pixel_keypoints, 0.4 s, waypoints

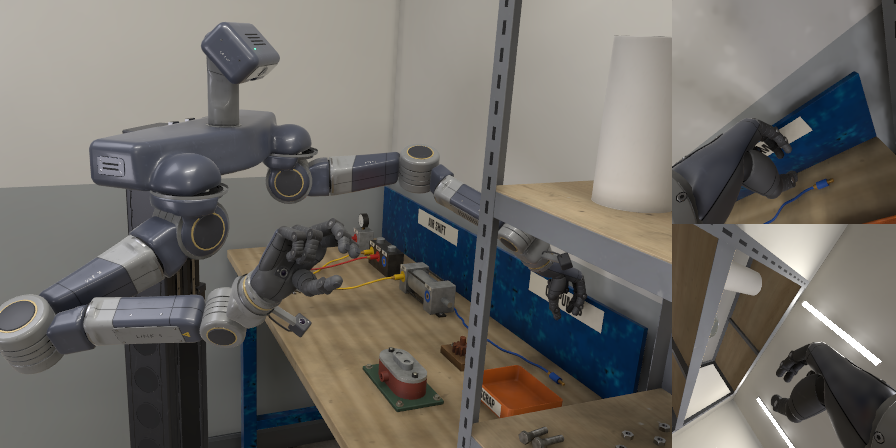R 5 51 826, 55 7 -83, 35 -92 16, 26, tips 15 27 124, 24 68 125, 7 68 125, -10 40 66, -21 39 60. L 498 189 1451, 9 94 33, -90 22 -38, 26, tips 15 -26 124, 24 -68 125, 6 -67 125, -10 -41 66, -22 -39 60. Base. Camera 745, 3 -96 -28

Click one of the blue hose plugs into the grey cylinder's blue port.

R455545500497583501509536500t500501500m500499500r500500500l501500499 L724569512714649511732638513t500504500i500497500m500496500r500500500l500500500 B500500500
